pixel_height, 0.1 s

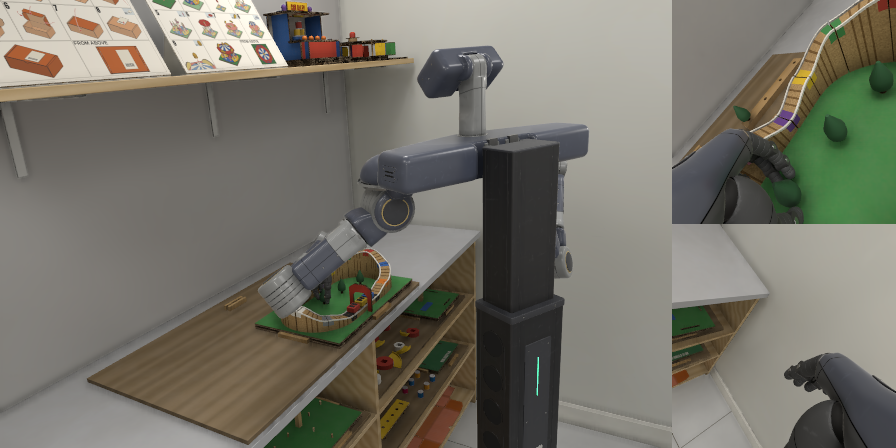R 633 552 1724, 1 100 0, 10 0 99, 96, tips 15 -12 123, 21 106 124, 4 106 125, -13 107 122, -28 104 102. L -90 672 1507, 5 100 6, 48 3 -88, 28, tips 15 -26 124, 24 -69 126, 6 -68 125, -10 -43 57, -22 -41 52. Base. Camera 725, -2 28 96, 100 8 0

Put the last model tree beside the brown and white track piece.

R536221172 L322294059500500500506t500503500i499498500m500496500r500502506l500501504 B500500500
